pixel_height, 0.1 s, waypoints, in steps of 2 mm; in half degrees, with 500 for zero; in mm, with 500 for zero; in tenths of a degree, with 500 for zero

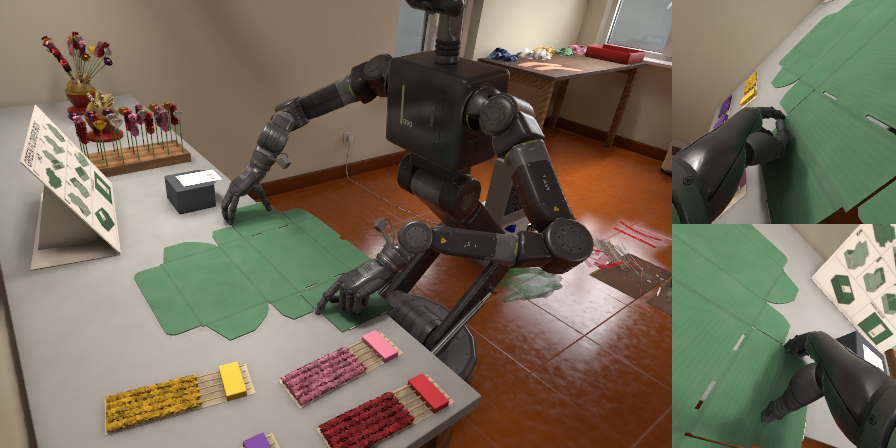R -207 658 1179, 9 99 5, -85 11 -52, 96, tips 15 -12 123, 21 105 124, 4 105 126, -13 107 122, -28 104 102. L 63 683 805, -16 98 -8, 89 18 42, 0, tips 33 -78 94, 29 -110 121, 6 -40 64, -10 -38 58, -22 -37 55. Base. Camera 1439, 3 50 87, 100 -6 0

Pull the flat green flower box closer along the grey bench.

R252214388502500498500t500500500i500500500m500493501r500500500l500500500 L348311378501499499500t500500501i499504501m500500500r500500500l500500500 B501500500
